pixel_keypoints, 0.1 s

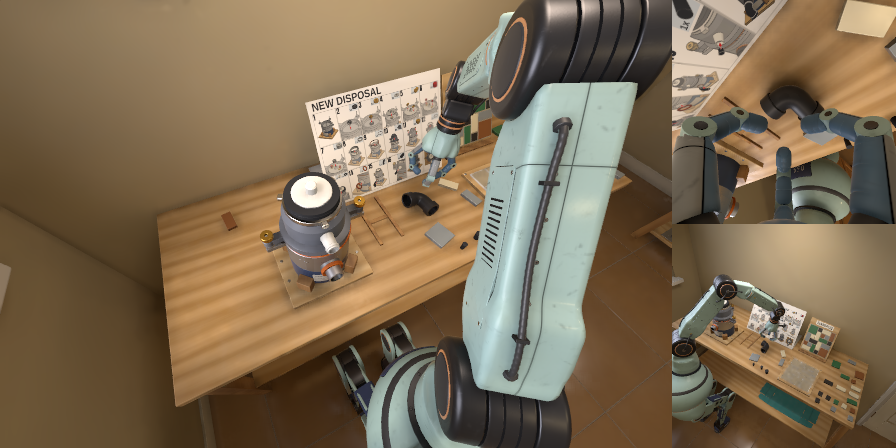R 252 -128 726, -12 68 73, 68 59 -44, 39, tips 0 -28 133, 24 14 132, -24 13 133. Base. Camera 637, 0 -55 -83

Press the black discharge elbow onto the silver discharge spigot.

R605373500578422502597440497i500499500m500501501
